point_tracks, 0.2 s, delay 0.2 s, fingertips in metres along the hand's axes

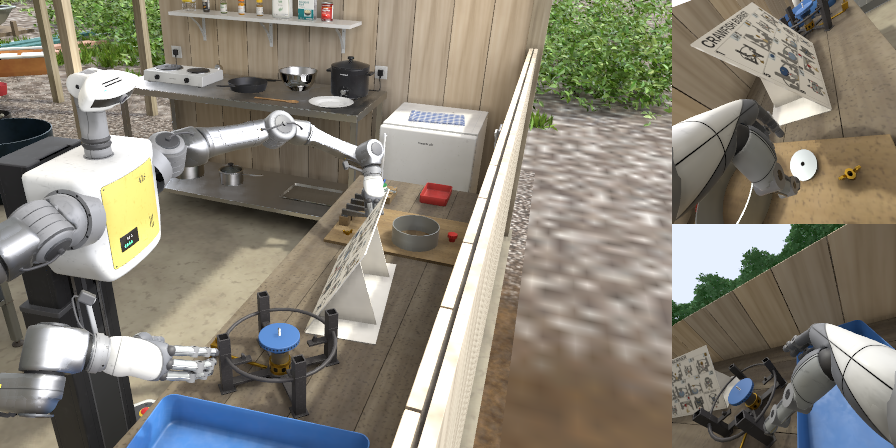R -283 230 1043, 37 11 92, 89 22 -39, 104, tips 9 -10 133, 25 112 135, 7 113 135, -11 113 131. L 113 -16 1910, -3 90 44, -17 -44 88, 45, tips 12 -9 133, 16 -94 134, 7 -47 80, -11 -43 71. Base. Camera 933, 3 -89 -45
0: (138.8, 352.9, 0.933)
1: (158.1, 336.0, 1.067)
2: (210.3, 356.4, 1.019)
3 thumb: (0.009, -0.010, 0.133)
4 index: (0.025, 0.112, 0.135)
5 middle: (0.007, 0.113, 0.135)
6 ring: (-0.011, 0.113, 0.131)
10: (370.2, 185.9, 1.857)
11: (366.0, 214.2, 1.939)
12: (370.2, 222.6, 1.882)
13 thumb: (0.012, -0.009, 0.133)
14 index: (0.016, -0.094, 0.134)
15 middle: (0.007, -0.047, 0.080)
16 ring: (-0.011, -0.043, 0.071)
base: (0.000, 0.000, 0.000)

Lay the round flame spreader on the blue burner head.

0: (138.6, 353.0, 0.933)
1: (158.0, 336.1, 1.067)
2: (210.2, 356.4, 1.019)
10: (369.7, 195.7, 1.872)
11: (365.8, 223.3, 1.955)
12: (369.9, 231.9, 1.897)
13 thumb: (0.012, -0.008, 0.133)
